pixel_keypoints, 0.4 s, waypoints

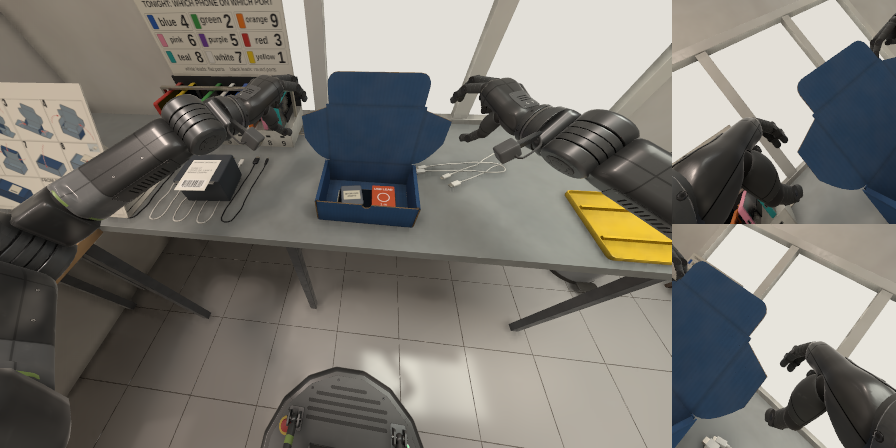R 273 -231 485, -20 -13 97, -24 -95 -17, 66, tips 15 6 124, 23 87 125, 7 88 125, -10 40 66, -21 39 59. L -98 -256 520, 41 -4 91, -39 89 22, 65, tips 15 -7 124, 24 -87 125, 7 -87 125, -10 -41 67, -21 -39 60. Base. Head 8 40. Camera 446, -3 -60 -80

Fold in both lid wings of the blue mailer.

R667294538620359533616293521t500500500i500500500m500500500r500500500l500500500 L431286539461345531470294527t500500500i500500500m500500500r500500499l501500499 B500500500
